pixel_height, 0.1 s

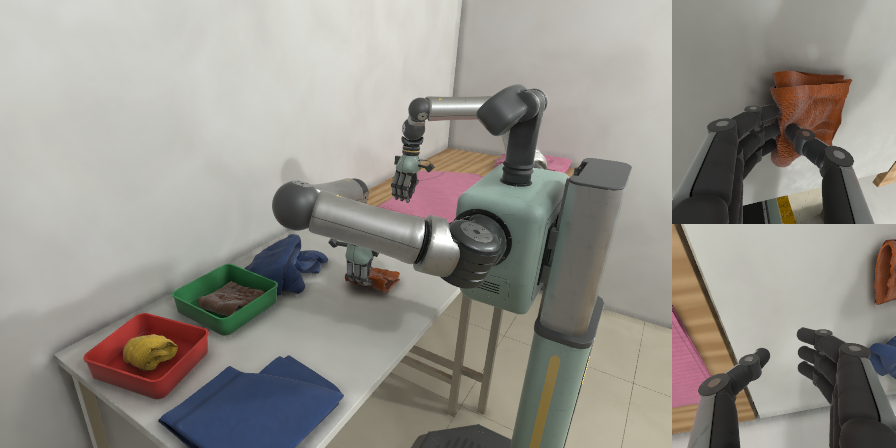R 246 577 1529, -6 100 -6, -64 -8 -77, 32, tips 0 -26 145, 23 23 147, 0 24 146, -23 23 147. L 85 707 1197, 15 95 28, 45 -32 83, 5, tips 0 11 145, 23 -15 146, 0 -12 146, -23 -15 146. Base. Camera 764, 0 41 91, 100 0 0

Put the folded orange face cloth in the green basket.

R405194187500500500499t500500500i500500500m500500500r500500500 L364274060500500500495t500494498i500500500m500509497r500500500 B500500500
